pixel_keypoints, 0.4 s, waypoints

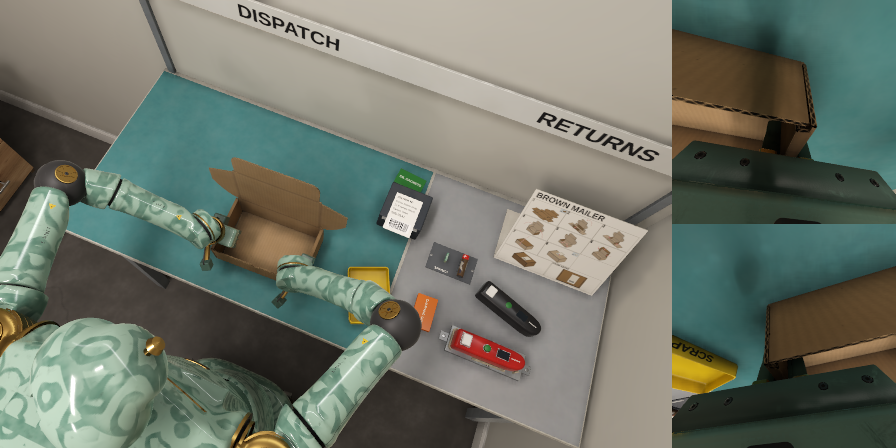R -76 125 1249, 8 7 99, -92 -39 10, 10. L -296 25 1284, 7 6 100, -93 -35 9, 9. Base. Camera 1235, 5 -37 -93

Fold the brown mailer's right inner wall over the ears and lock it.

R465567503476568503468562502 L379504503390506503397510503 B500500500
